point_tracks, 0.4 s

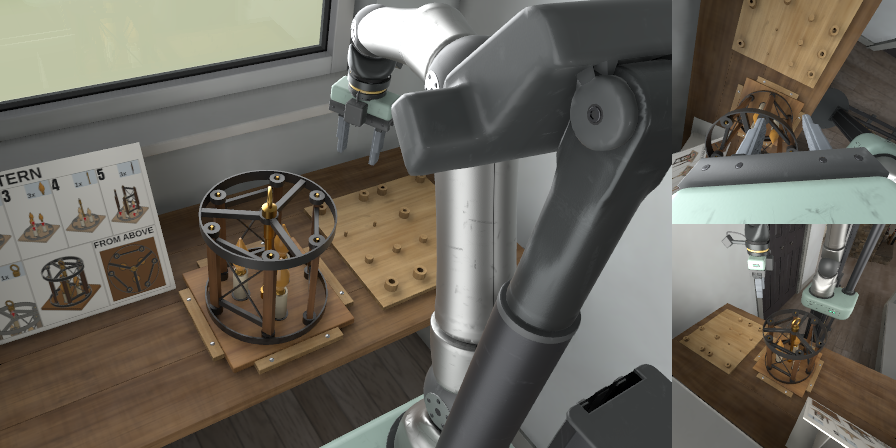R 39 -130 1076, -10 74 67, 87 39 -30, 52. Camera 1719, 10 -74 -67
0: (366.3, 89.6, 0.996)
1: (339.3, 142.4, 1.087)
2: (375.4, 156.9, 1.066)

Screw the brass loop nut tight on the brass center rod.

0: (380.6, 86.1, 1.004)
1: (352.8, 138.8, 1.095)
2: (388.9, 153.1, 1.073)
